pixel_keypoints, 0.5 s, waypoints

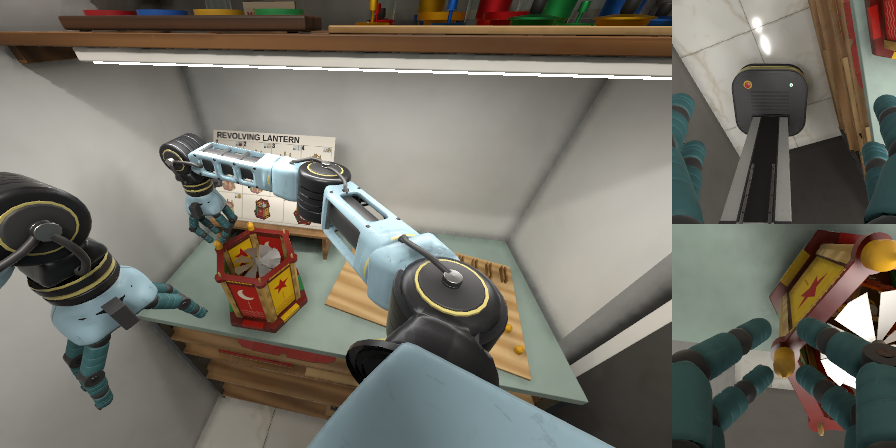R -309 26 637, 0 77 64, 100 2 -2, 16, tips 19 -16 131, 19 16 131, -19 16 130, -19 -16 130. L -262 166 339, 0 78 63, 50 -55 67, 112, tips 19 66 131, 19 -66 131, -19 -66 131, -19 66 131. Base. Head -60 39. Camera 1458, 0 -77 -63

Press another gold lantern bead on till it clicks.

R367454497379512498386511498t500506500i500493499m500495501r500505501 L261598500356620500259744500 B500500500 E501500
